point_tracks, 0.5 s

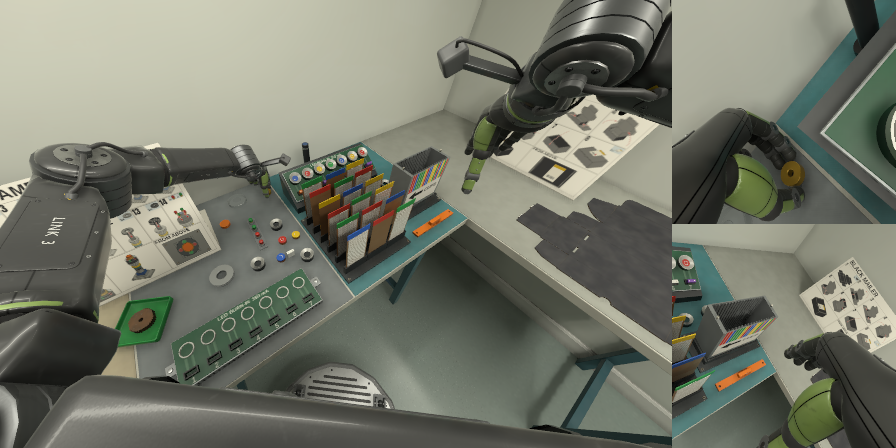R 238 -102 395, 0 64 77, 42 -70 58, 96, tips 15 -12 123, 21 106 124, 4 106 125, -13 107 122, -28 104 102. L -245 -121 787, 0 62 78, 24 76 -60, 26, tips 15 -23 125, 24 -66 125, 6 -63 126, -10 -40 66, -22 -39 60. Base. Head 6 50. Camera 546, 0 -64 -77
0: (511.0, 91.3, 0.303)
1: (467.1, 185.2, 0.362)
2: (472.2, 148.9, 0.429)
3: (0.015, -0.012, 0.123)
4: (0.021, 0.106, 0.124)
5: (0.004, 0.106, 0.125)
6: (-0.013, 0.107, 0.122)
7: (-0.028, 0.104, 0.102)
10: (255.9, 159.8, 0.693)
11: (265.7, 193.0, 0.773)
12: (264.9, 184.2, 0.801)
13: (0.015, -0.023, 0.125)
14: (0.024, -0.066, 0.125)
15: (0.006, -0.063, 0.126)
16: (-0.010, -0.040, 0.066)
17: (-0.022, -0.039, 0.060)
base: (0.000, 0.000, 0.000)
head: (0.101, 0.880)

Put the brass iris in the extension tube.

0: (510.7, 91.2, 0.303)
1: (467.0, 185.0, 0.362)
2: (472.0, 148.8, 0.429)
10: (256.0, 160.1, 0.694)
11: (265.5, 191.2, 0.781)
12: (265.1, 186.3, 0.796)
13: (0.016, -0.033, 0.123)
14: (0.024, -0.059, 0.125)
15: (0.006, -0.058, 0.125)
17: (-0.021, -0.039, 0.059)
